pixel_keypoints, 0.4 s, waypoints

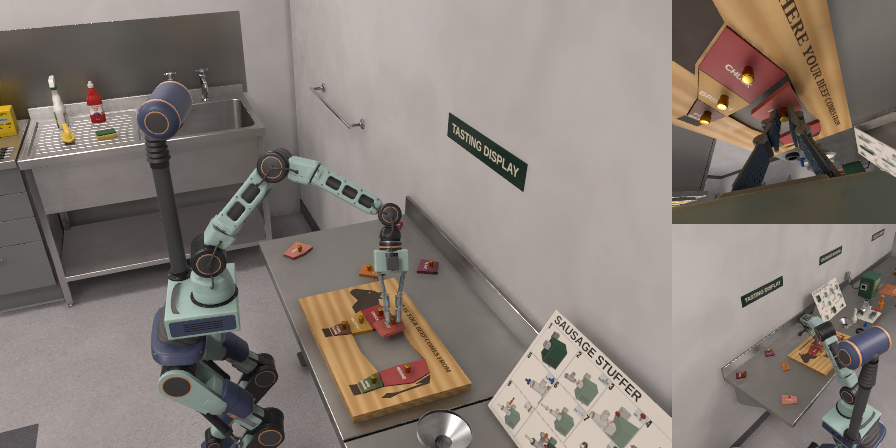R 159 254 1656, 3 100 0, 100 -3 -1, 15. Base. Camera 1142, -2 -86 -50

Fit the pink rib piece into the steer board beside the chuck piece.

R554573501551637501561636501 B500500500
